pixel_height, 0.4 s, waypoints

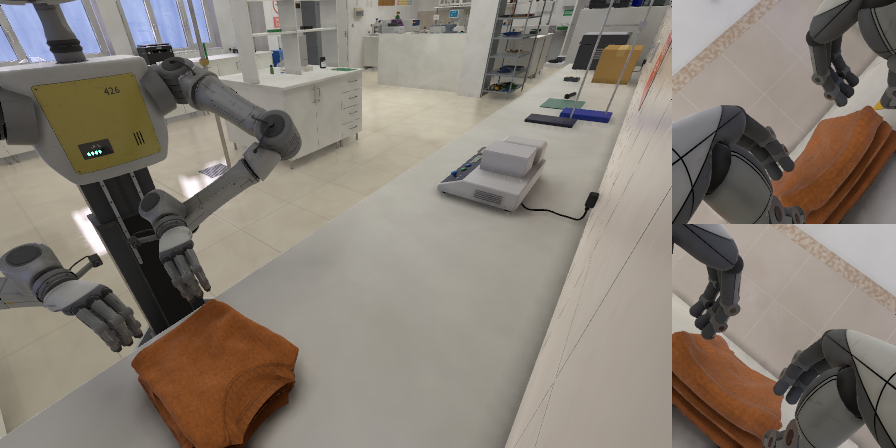R -400 472 369, 53 79 -32, 70 -62 -35, 35, tips 14 25 134, 25 77 135, 7 76 135, -11 77 131. L -316 472 476, 43 80 -42, -36 58 73, 36, tips 14 -25 134, 24 -77 135, 7 -77 135, -11 -77 132. Base. Camera 571, -2 55 83, 100 4 0

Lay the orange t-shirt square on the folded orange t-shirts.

R117322123505500507499t500500500i500500500m500501500r500499500 L186279124505500507501t500500500i500500500m500500500r500500500 B500500500
